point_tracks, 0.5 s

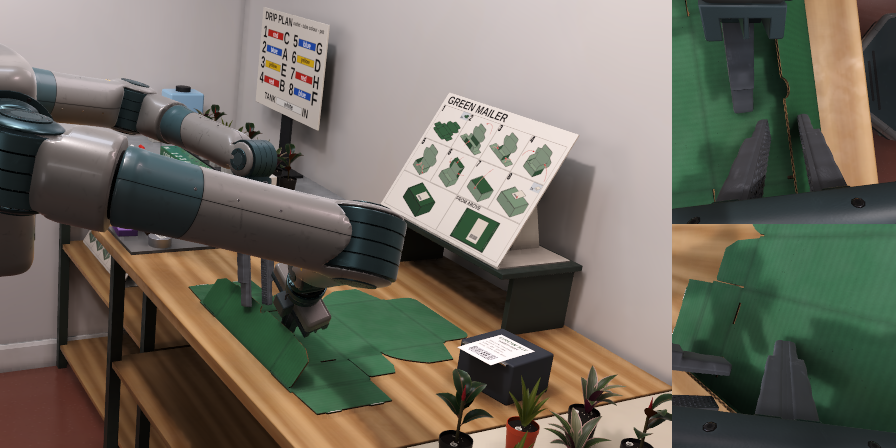R -90 192 1735, -21 48 85, 47 82 -34, 0. L -147 139 1729, 2 100 6, -86 5 -51, 31. Base. Camera 721, 11 -95 -29
0: (297.9, 300.2, 1.633)
1: (284.1, 322.0, 1.739)
2: (288.9, 331.2, 1.732)
10: (254.0, 233.3, 1.721)
11: (243.3, 299.3, 1.716)
12: (268.0, 296.7, 1.742)
base: (0.000, 0.000, 0.000)

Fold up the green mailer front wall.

0: (296.0, 309.2, 1.638)
1: (282.3, 332.3, 1.742)
2: (287.1, 341.4, 1.735)
10: (263.4, 251.4, 1.749)
11: (254.0, 316.6, 1.742)
12: (278.0, 313.7, 1.767)
